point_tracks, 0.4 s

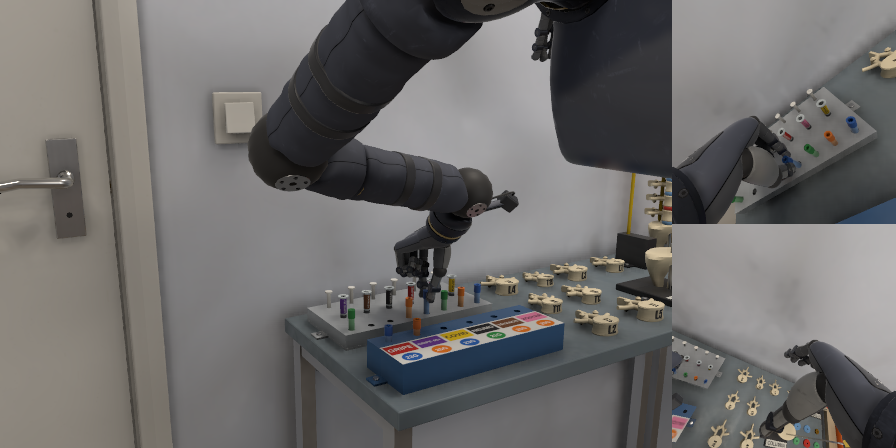R 375 -289 984, 1 98 21, -31 -19 93, 96, tips 15 -12 123, 21 106 124, 4 106 125, -13 107 122, -28 104 102. L 154 116 1011, -1 97 26, 46 24 -85, 1, tips 15 -35 125, 16 -57 127, 6 -44 67, -10 -41 60, -21 -40 54. Camera 367, -2 -98 -21
0: (564.6, -27.1, 0.959)
1: (584.2, 46.8, 0.930)
2: (538.0, 52.3, 1.038)
3: (0.015, -0.012, 0.123)
4: (0.021, 0.106, 0.124)
5: (0.004, 0.106, 0.125)
6: (-0.013, 0.107, 0.122)
7: (-0.028, 0.104, 0.102)
10: (429.0, 223.0, 0.980)
11: (428.7, 292.6, 1.003)
12: (421.6, 288.6, 1.020)
13: (0.015, -0.035, 0.125)
14: (0.016, -0.057, 0.127)
15: (0.006, -0.044, 0.067)
16: (-0.010, -0.041, 0.060)
17: (-0.021, -0.040, 0.054)

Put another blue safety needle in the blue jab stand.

0: (564.6, -27.2, 0.958)
1: (584.2, 46.7, 0.929)
2: (537.9, 52.2, 1.037)
10: (433.4, 192.3, 0.939)
11: (433.1, 265.6, 0.962)
12: (425.6, 261.9, 0.979)
13: (0.016, -0.043, 0.123)
14: (0.018, -0.048, 0.124)
15: (0.006, -0.043, 0.066)
